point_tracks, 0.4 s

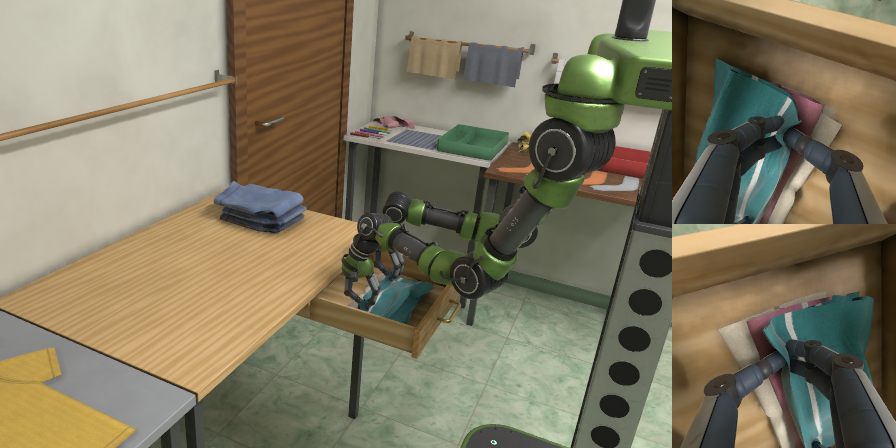R 169 159 1856, 20 94 28, 76 4 -65, 0, tips 0 -6 141, 12 10 144, -12 10 144. L 83 225 1701, 20 94 29, -95 11 30, 0, tips 0 6 141, 12 -8 144, -12 -7 144. Base. Camera 1631, 5 -91 -41
0: (382.6, 238.4, 1.822)
1: (386.9, 274.1, 1.863)
2: (392.1, 274.7, 1.850)
3: (0.000, -0.006, 0.141)
4: (0.012, 0.010, 0.144)
5: (-0.012, 0.010, 0.144)
10: (356.2, 263.3, 1.667)
11: (360.8, 302.3, 1.704)
12: (367.5, 301.8, 1.698)
13: (0.000, 0.006, 0.141)
14: (0.012, -0.008, 0.144)
15: (-0.012, -0.007, 0.144)
base: (0.000, 0.000, 0.000)

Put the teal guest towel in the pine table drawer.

0: (383.4, 237.4, 1.821)
1: (387.3, 273.3, 1.861)
2: (392.6, 273.9, 1.848)
3: (0.000, 0.003, 0.137)
4: (0.012, 0.001, 0.140)
5: (-0.012, 0.001, 0.141)
10: (356.4, 262.2, 1.666)
11: (360.9, 301.3, 1.703)
12: (367.7, 300.8, 1.697)
13: (0.000, -0.004, 0.136)
14: (0.012, 0.001, 0.140)
15: (-0.012, 0.001, 0.140)
